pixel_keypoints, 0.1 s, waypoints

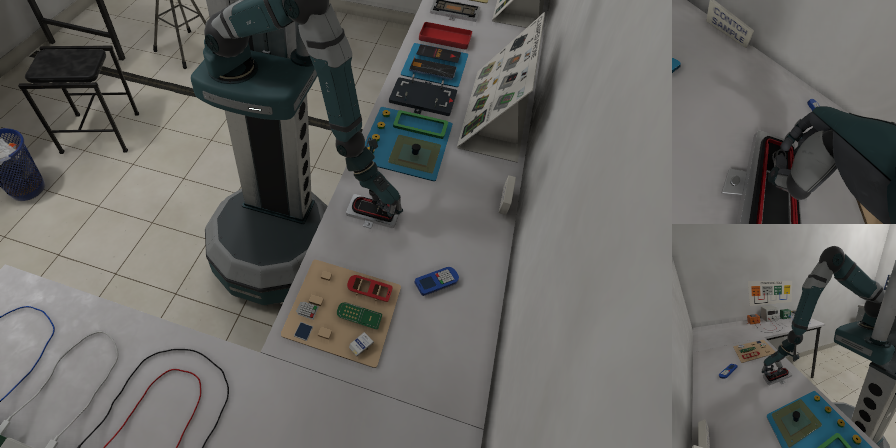R 139 -36 1361, 4 58 81, 74 53 -42, 3, tips 18 33 107, 19 59 108, 6 44 68. Base. Camera 1863, 1 -60 -80

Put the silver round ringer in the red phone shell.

R550438500546477498550482501t499502499i500496498m500500500 B500500500
